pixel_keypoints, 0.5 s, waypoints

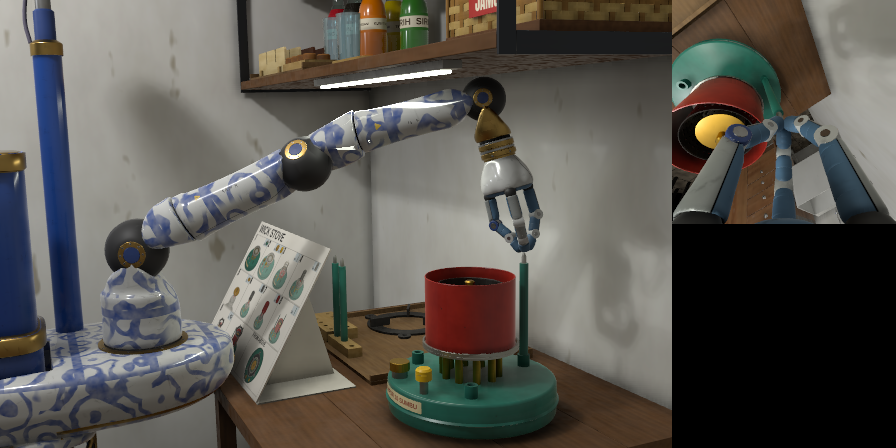R 316 32 1282, 27 96 3, 74 -19 -65, 1, tips 0 -8 147, 7 4 148, -8 5 147. Base. Camera 500, -3 -99 -14

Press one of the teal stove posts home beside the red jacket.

R666437502680540500689538503t500507498i492495497m507496497 B500500500
